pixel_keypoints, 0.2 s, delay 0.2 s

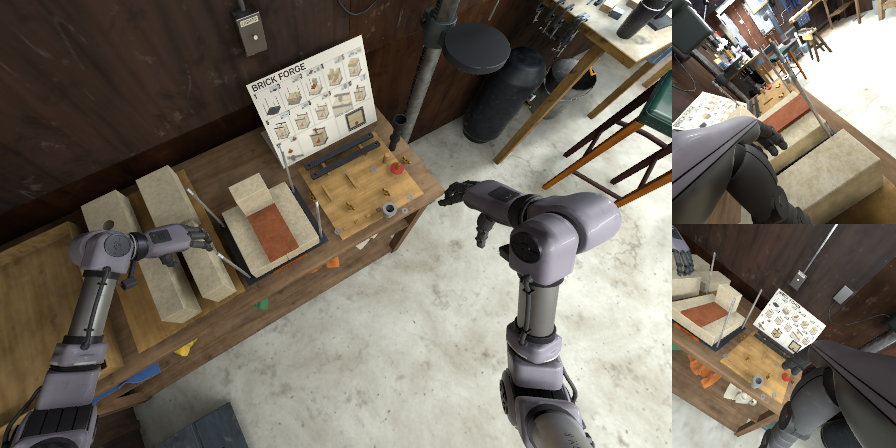R 269 -8 618, 0 37 93, -51 -80 31, 96, tips 15 -12 123, 26 104 125, 5 107 125, -16 106 122, -40 102 103. L -393 83 792, 0 37 93, -85 50 -20, 82, tips 15 2 124, 25 -95 125, 5 -96 125, -15 -96 122, -37 -91 108. Base. Head 0 68. Camera 934, 0 -37 -93

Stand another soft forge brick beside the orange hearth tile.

R653454500642525502609464498t500500500i500502499m500500500r500500500l501499501 L337527530344561527375535525t500497500i500503500m500502500r500502500l500499500 B500500500
